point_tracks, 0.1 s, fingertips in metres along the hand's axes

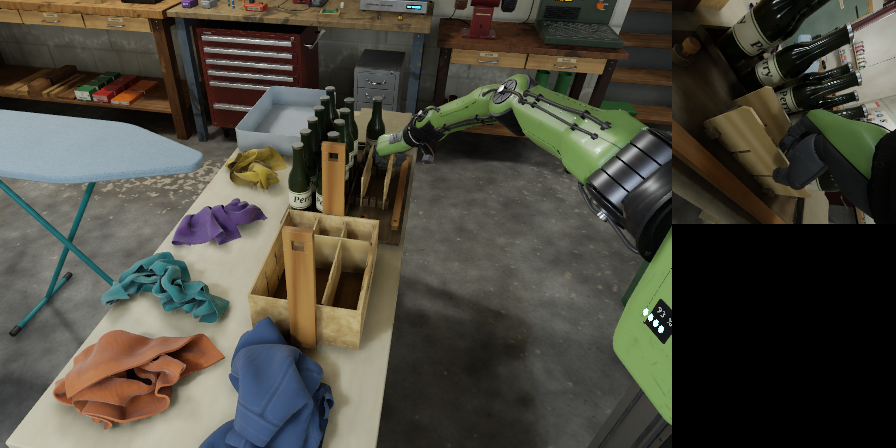R 154 -171 1309, 10 38 92, -98 -13 16, 17, tips 15 31 124, 23 63 126, 6 63 125, -10 40 66. Base. Camera 773, 1 -79 -61
0: (389.2, 140.3, 1.198)
1: (395.2, 164.0, 1.306)
2: (382.4, 162.6, 1.312)
3 thumb: (0.015, 0.031, 0.124)
4 index: (0.023, 0.063, 0.126)
5 middle: (0.006, 0.063, 0.125)
6 ring: (-0.010, 0.040, 0.066)
base: (0.000, 0.000, 0.000)

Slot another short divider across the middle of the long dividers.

0: (389.3, 140.5, 1.199)
1: (395.0, 164.2, 1.306)
2: (382.7, 162.9, 1.312)
4 index: (0.023, 0.061, 0.126)
5 middle: (0.006, 0.062, 0.125)
6 ring: (-0.010, 0.040, 0.065)
